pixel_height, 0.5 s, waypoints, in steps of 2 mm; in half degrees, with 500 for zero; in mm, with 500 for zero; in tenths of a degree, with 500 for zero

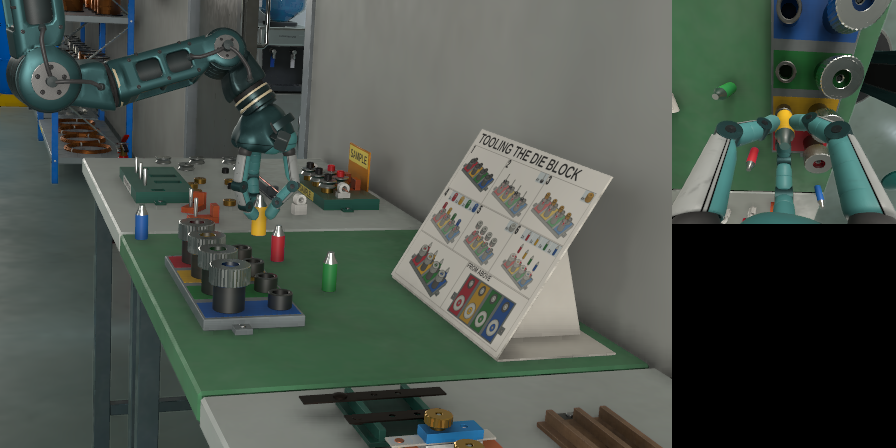R -93 367 1621, 0 100 -1, -99 0 17, 17, tips 0 -14 152, 14 8 152, -18 10 151. Base. Camera 1296, 1 23 97, 100 -6 0

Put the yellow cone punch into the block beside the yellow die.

R254228446500483501485t500512494i486490491m512492493 B500500500
